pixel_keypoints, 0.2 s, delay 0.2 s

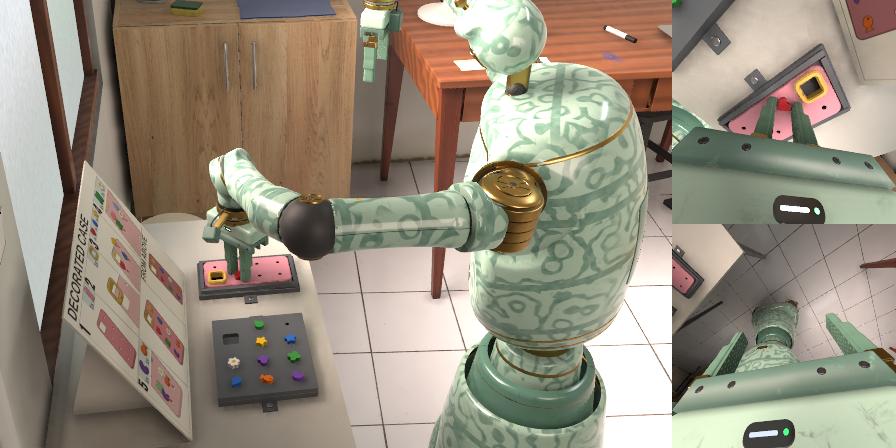R 80 -321 1685, -3 83 55, 26 -53 81, 110. L -181 87 1571, -3 83 55, -79 -36 50, 22. Base. Camera 984, 3 -83 -55

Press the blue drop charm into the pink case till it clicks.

R542174500 L400481489394554490412569488 B500500500
